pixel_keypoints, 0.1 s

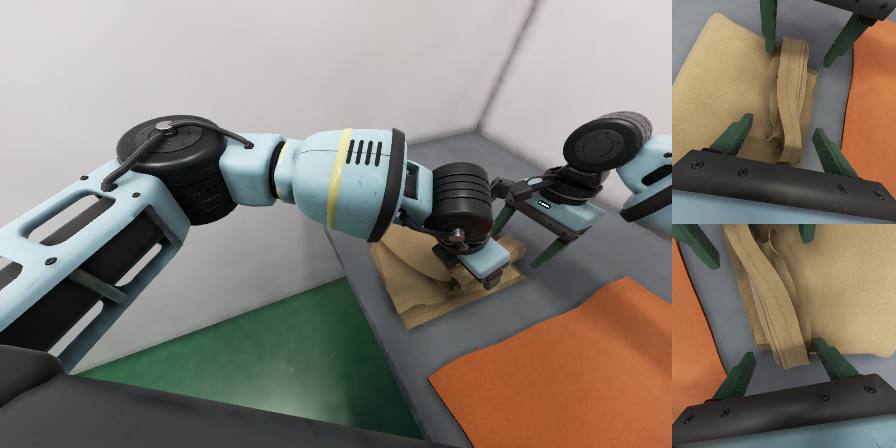R 359 41 446, -4 74 67, -38 -64 67, 82. L 244 72 412, 51 46 73, 38 64 -67, 83. Base. Head 8 48. Camera 1231, 0 -67 -74

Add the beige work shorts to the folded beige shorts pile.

R718449504711562470649497520 L623506498661596466606517517 B500500500 E500500
